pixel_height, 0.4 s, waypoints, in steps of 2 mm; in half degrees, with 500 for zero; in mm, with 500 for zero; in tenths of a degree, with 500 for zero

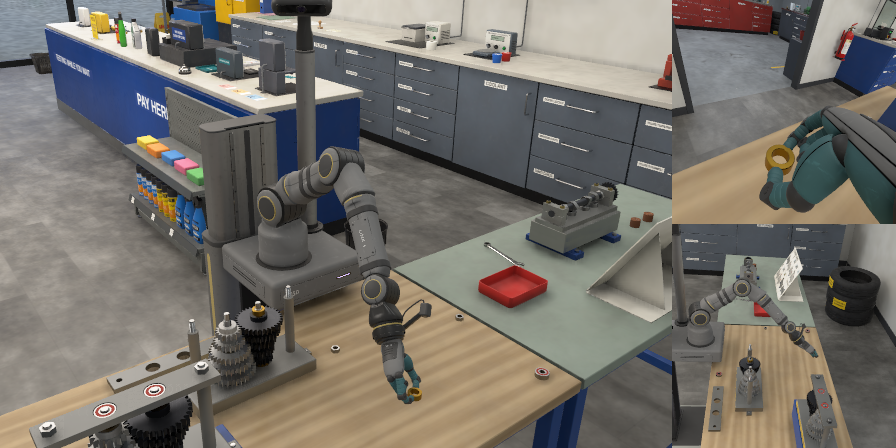R 152 820 999, 49 85 -21, -38 0 -92, 12, tips 14 21 91, 14 56 92, 5 37 54. Base. Camera 1733, 0 41 91, 100 0 0

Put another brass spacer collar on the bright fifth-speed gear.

R370372488501507500488t501506498i501493497m500501499 B500500500
